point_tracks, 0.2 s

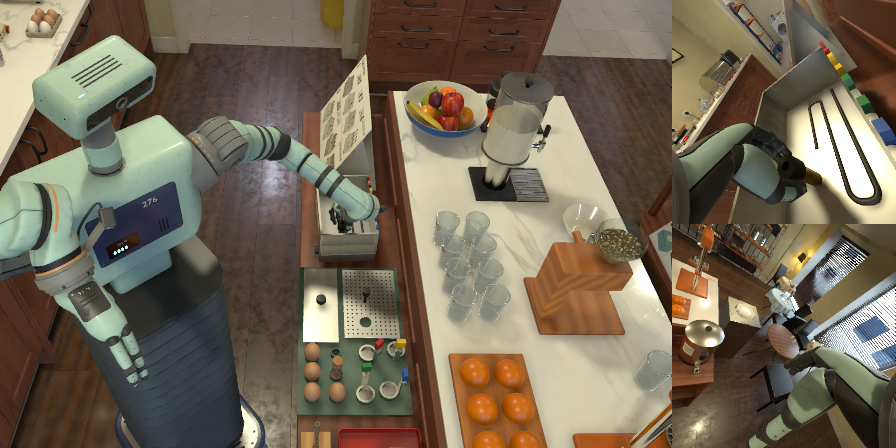R -276 159 757, -5 67 74, 66 58 -47, 81, tips 13 -10 103, 18 89 104, 3 90 105. L 17 3 1767, -6 67 74, 56 64 -53, 31, tips 14 -17 105, 18 -61 105, 4 -61 105. Base. Camera 1420, 5 -67 -74
0: (96.0, 293.2, 0.668)
1: (100.5, 321.7, 0.781)
2: (139.0, 375.3, 0.733)
3: (0.013, -0.010, 0.103)
4: (0.018, 0.089, 0.104)
5: (0.003, 0.090, 0.105)
10: (343.2, 195.9, 1.678)
11: (345.4, 229.7, 1.754)
12: (335.7, 218.7, 1.781)
13: (0.014, -0.017, 0.105)
14: (0.018, -0.061, 0.105)
15: (0.004, -0.061, 0.105)
base: (0.000, 0.000, 0.000)

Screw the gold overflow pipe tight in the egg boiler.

0: (96.0, 293.3, 0.668)
1: (100.4, 321.8, 0.781)
2: (138.9, 375.4, 0.733)
10: (343.2, 196.1, 1.678)
11: (347.9, 228.1, 1.759)
12: (333.2, 220.6, 1.776)
13: (0.013, -0.017, 0.105)
